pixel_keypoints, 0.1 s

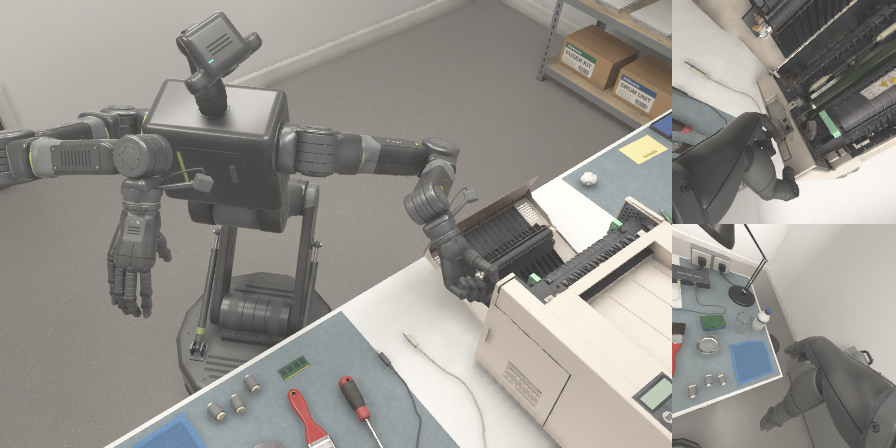R -308 100 1095, 0 67 74, -16 73 -66, 96, tips 15 -12 123, 21 106 124, 4 106 125, -13 107 122, -28 104 102. L 312 133 1248, 59 55 -59, -4 -71 -70, 25, tips 16 -19 107, 16 -75 107, 6 -44 74, -10 -40 66, -21 -39 59. Camera 1264, 0 -67 -74

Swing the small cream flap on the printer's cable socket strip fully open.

R304516500331546500308627500 L617548498662589496659614499t500499500i500500500m500500500l500500500
